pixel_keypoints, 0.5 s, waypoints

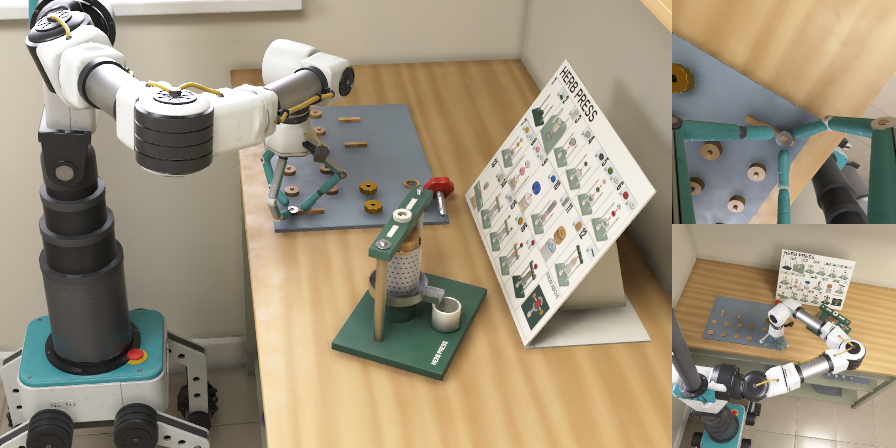R -75 -6 1878, -2 83 55, -99 6 -11, 28, tips 0 -20 167, 17 10 168, -18 10 168. Base. Camera 1025, 2 -83 -55

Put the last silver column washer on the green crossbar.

R455405500464493500447495501t500509500i493497500m507497500 B500500500
